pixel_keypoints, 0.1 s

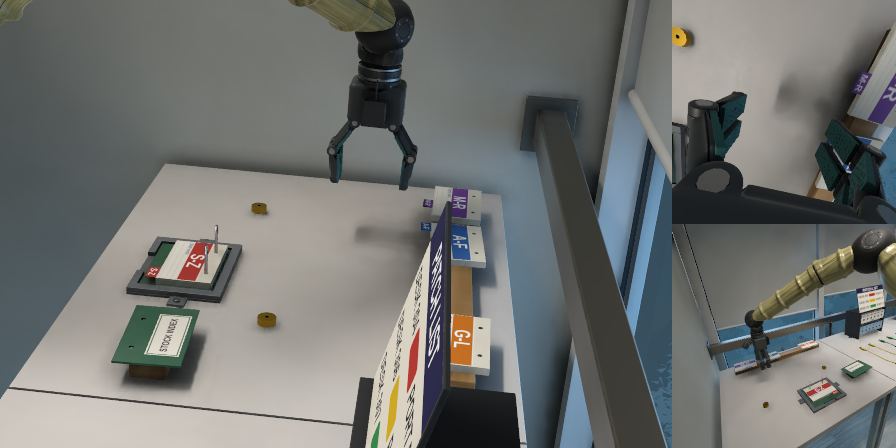R 52 -73 1691, -7 92 38, 99 11 -8, 91. Base. Camera 698, 6 -92 -39

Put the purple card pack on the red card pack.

R568308517524415517598425516 B500500500
